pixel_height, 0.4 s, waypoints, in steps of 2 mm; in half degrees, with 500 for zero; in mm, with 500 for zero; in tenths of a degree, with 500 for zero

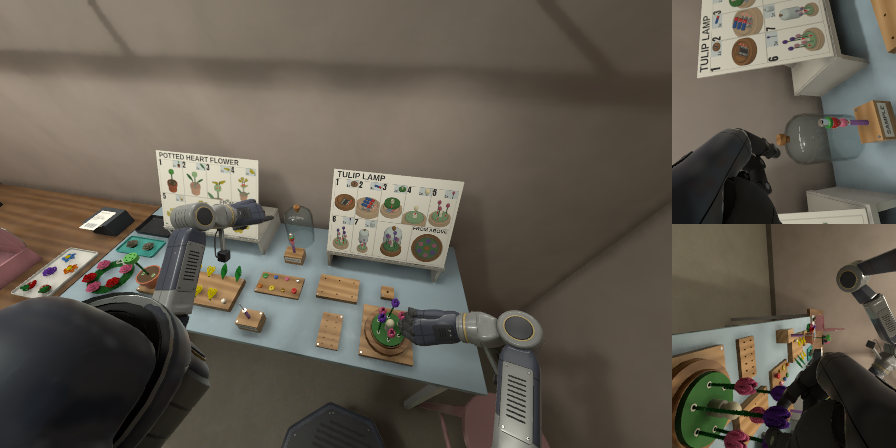R 191 598 236, -24 74 63, -95 -5 -31, 9, tips 16 31 124, 16 64 125, 7 45 63, -10 42 56, -22 42 51. L -269 517 524, -27 77 58, -91 0 -42, 72, tips 15 12 123, 16 -105 124, 6 -44 75, -10 -40 66, -22 -39 60. Base. Camera 1573, 0 71 71, 100 0 0

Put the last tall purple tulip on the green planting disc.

R407321483500500500491t501511497i501490497r501499500l500500500 L253221528500500500499t500500500i500500500m500500500r500500500l501500500 B500500500
